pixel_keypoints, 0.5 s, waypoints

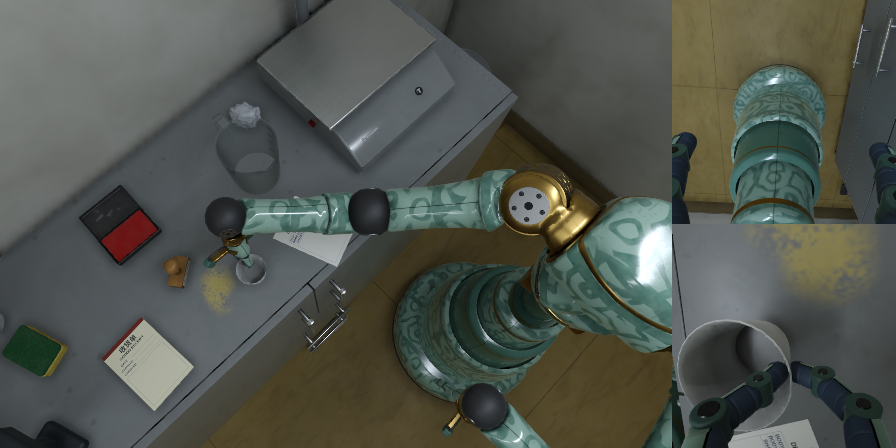R -179 72 969, 0 48 88, -74 -59 32, 0, tips 0 -3 96, 0 6 96. L 226 331 934, 0 30 95, -69 -69 22, 83, tips 0 50 96, 0 -49 97. Camera 1015, 0 -30 -95

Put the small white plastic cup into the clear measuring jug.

R385399350398459374390448372t500508496i500489494 L637767500599732500640795500
